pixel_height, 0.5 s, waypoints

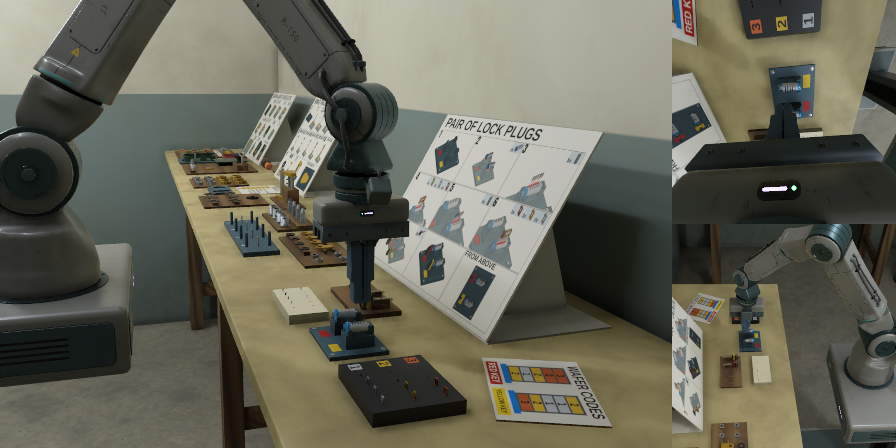R 32 265 802, 0 100 1, -96 1 -28, 0. Camera 331, 0 22 98, 100 0 0

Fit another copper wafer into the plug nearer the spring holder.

R352295055500500500500
